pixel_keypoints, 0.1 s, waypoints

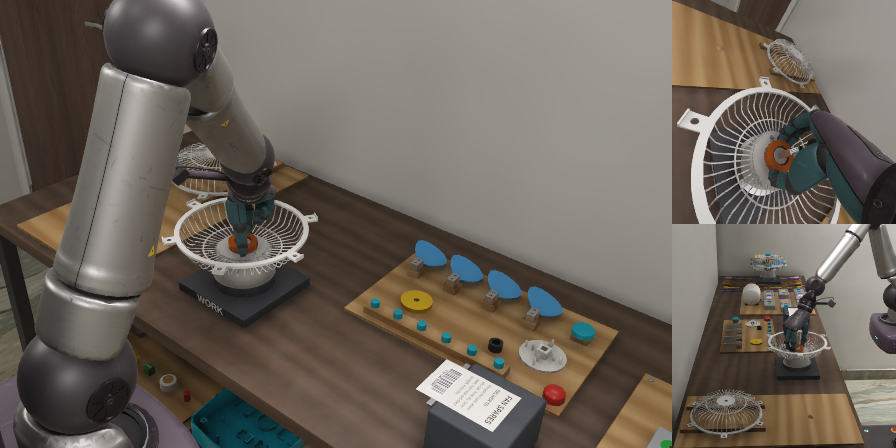R -156 25 1204, -3 85 52, -10 -52 85, 40, tips 15 17 124, 24 72 125, 6 74 125, -10 40 65, -21 39 58. Base. Camera 751, 3 -86 -52

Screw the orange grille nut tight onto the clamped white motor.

R404425500405531505407510494t502522496i499488497m500489497r500500496l501501498 B500500500
